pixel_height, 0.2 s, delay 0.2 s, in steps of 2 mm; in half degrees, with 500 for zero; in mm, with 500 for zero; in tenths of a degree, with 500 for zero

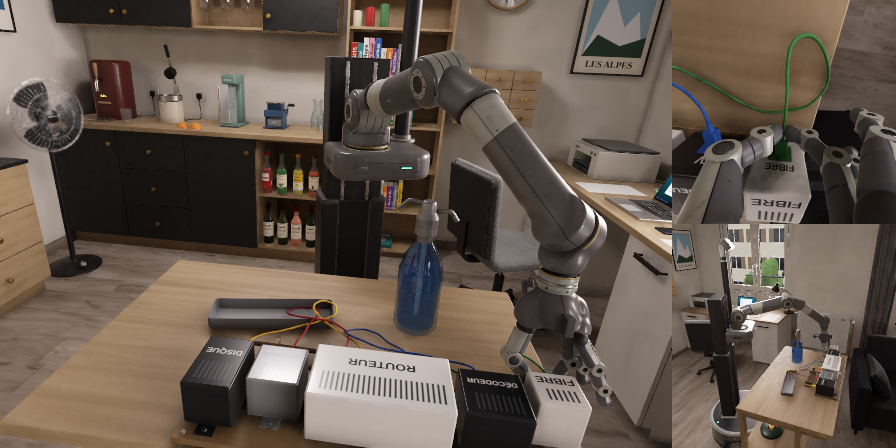R 372 506 587, -1 99 -11, 100 1 -6, 0, tips 0 -13 174, 30 95 176, 0 9 177, -30 98 175. Base. Camera 1354, 1 36 93, 100 -4 0

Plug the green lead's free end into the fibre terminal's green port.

R537378425497499500500t500537475i500501500m500447456r500496501 B501500499
